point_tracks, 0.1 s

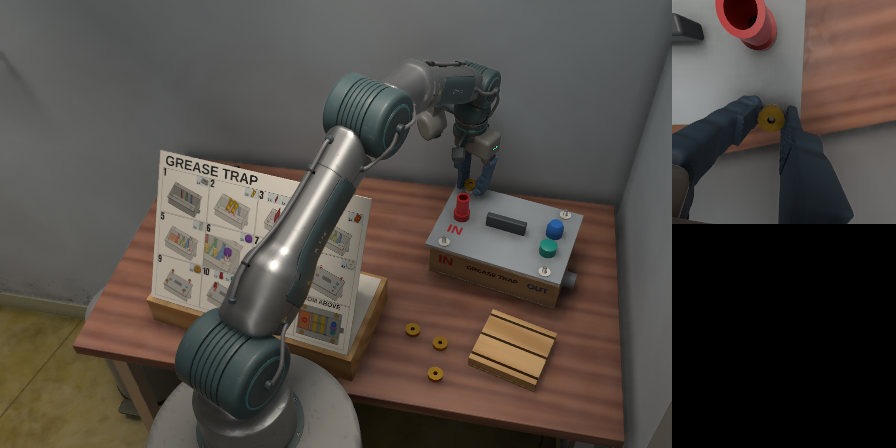R 275 -90 1540, 6 70 71, -73 -46 51, 27. Base. Camera 1197, -6 -69 -72
0: (468.8, 136.6, 1.454)
1: (473.7, 185.6, 1.528)
2: (455.5, 176.1, 1.552)
base: (0.000, 0.000, 0.000)

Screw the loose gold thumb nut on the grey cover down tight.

0: (471.3, 135.4, 1.456)
1: (471.6, 185.6, 1.529)
2: (461.9, 173.0, 1.557)
